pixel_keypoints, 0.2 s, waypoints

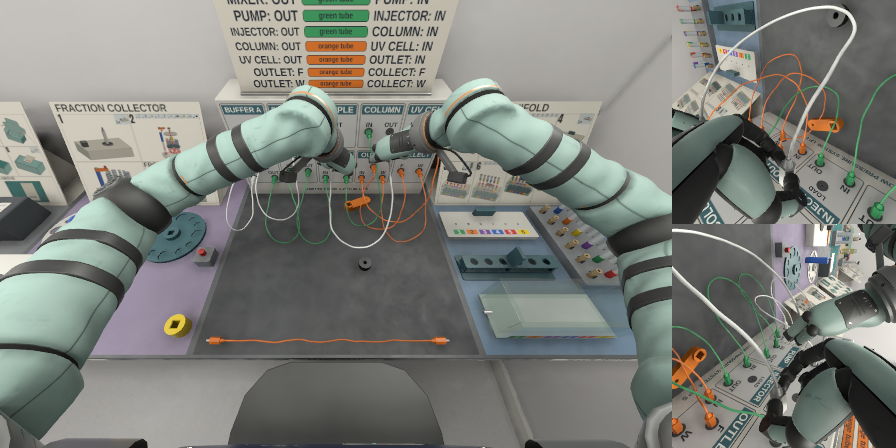R 109 -147 490, 8 -12 99, -99 7 9, 4, tips 16 25 91, 18 46 92, 5 38 52. L -9 -131 513, -30 -16 94, -91 -27 -33, 4, tips 15 -27 91, 15 -49 91, 6 -37 53. Base. Head 0 46. Camera 1392, 0 -62 -78

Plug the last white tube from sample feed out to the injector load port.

R557379501552398501544400500t501506497i499492495m500500501 L514405501491412502499415498t500493496i501507496m500500501 B500500500
